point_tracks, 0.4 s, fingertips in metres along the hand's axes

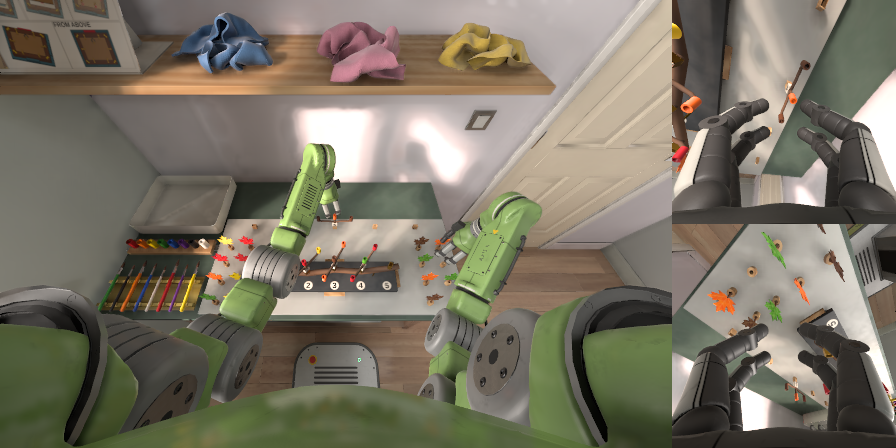R 355 81 726, -17 42 89, -59 68 -43, 34, tips 19 -25 146, 18 25 147, -18 25 146, -18 -25 146. L -23 -63 819, 9 43 90, -33 -84 43, 34, tips 19 25 147, 18 -25 147, -18 -25 146, -18 25 147. Base. Head 0 57. Camera 1678, 0 -54 -84
0: (470.9, 234.1, 0.619)
1: (447.7, 242.2, 0.737)
2: (441.5, 254.2, 0.714)
3 thumb: (0.019, -0.025, 0.146)
4 index: (0.018, 0.025, 0.147)
5 middle: (-0.018, 0.025, 0.146)
6 ring: (-0.018, -0.025, 0.146)
10: (324.4, 187.0, 0.711)
11: (326.4, 199.9, 0.831)
12: (331.1, 211.9, 0.807)
13 thumb: (0.019, 0.025, 0.147)
14 index: (0.018, -0.025, 0.147)
15 middle: (-0.018, -0.025, 0.146)
16 ring: (-0.018, 0.025, 0.147)
base: (0.000, 0.000, 0.000)
head: (0.000, 0.995)

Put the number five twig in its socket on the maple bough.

0: (470.9, 234.1, 0.619)
1: (447.8, 242.2, 0.738)
2: (441.5, 254.3, 0.714)
10: (333.7, 196.1, 0.792)
11: (337.4, 204.2, 0.912)
12: (338.3, 216.3, 0.892)
15 middle: (-0.018, -0.024, 0.146)
head: (-0.001, 0.996)
